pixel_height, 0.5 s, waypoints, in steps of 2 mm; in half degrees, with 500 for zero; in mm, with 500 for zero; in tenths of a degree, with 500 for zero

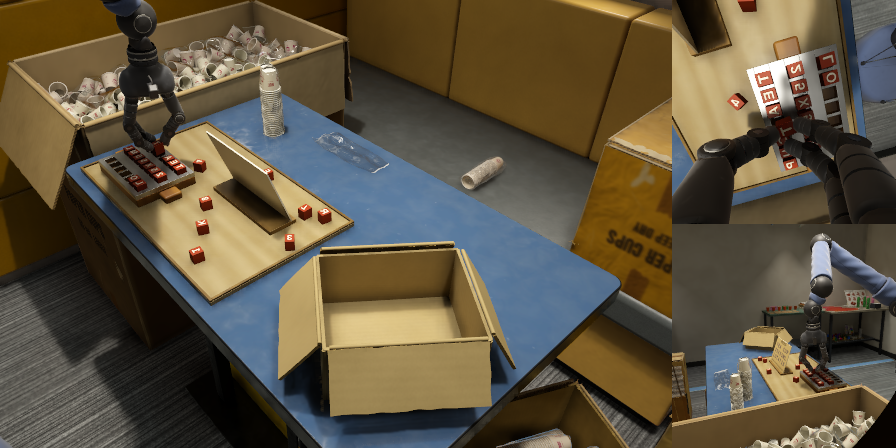R -404 647 1129, -4 100 -4, -93 -5 -37, 10, tips 0 -17 176, 15 21 179, -15 11 176. Base. Camera 1492, 0 62 78, 100 0 0

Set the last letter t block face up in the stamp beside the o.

R127156420498511502490t500508497i500488496m500500500
